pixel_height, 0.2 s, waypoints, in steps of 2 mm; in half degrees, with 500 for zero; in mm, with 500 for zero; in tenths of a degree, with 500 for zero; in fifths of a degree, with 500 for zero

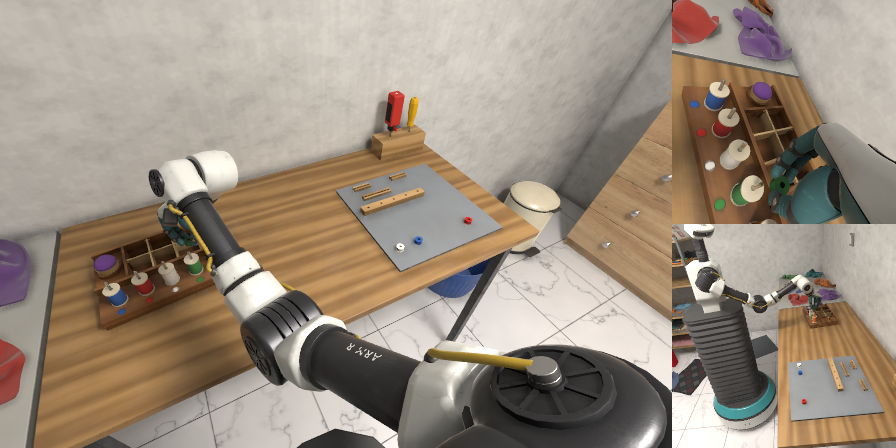R -318 531 486, -1 100 -1, -95 -1 31, 12, tips 14 33 124, 23 58 125, 6 62 125, -10 43 56, -22 42 51. Base. Head -37 43. Camera 1453, 1 70 71, 100 -2 0

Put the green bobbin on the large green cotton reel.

R186240461500500500488t500510497i499496499m501494498r500500500l500500500 B500500500 E501500
